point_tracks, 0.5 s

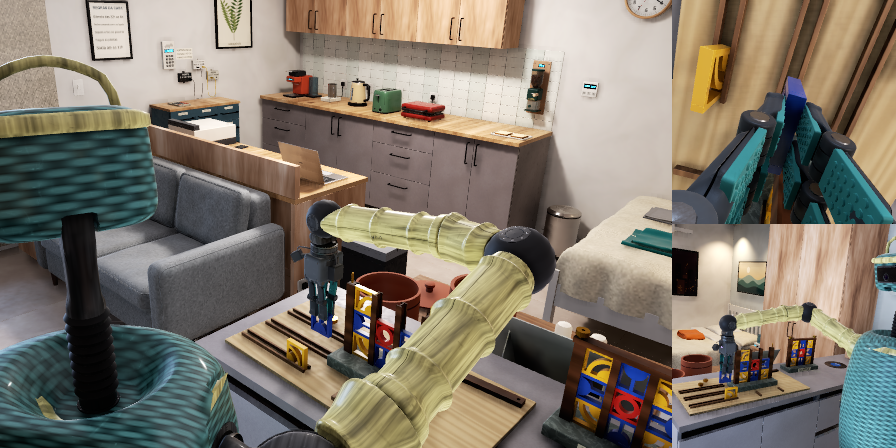R -34 204 1383, -4 93 35, 68 -23 70, 11. Base. Camera 821, 4 -93 -36
0: (322.7, 262.4, 1.341)
1: (316.5, 310.2, 1.372)
2: (325.5, 305.8, 1.394)
base: (0.000, 0.000, 0.000)

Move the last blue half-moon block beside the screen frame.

0: (326.8, 274.2, 1.259)
1: (321.9, 323.8, 1.294)
2: (328.0, 320.7, 1.308)
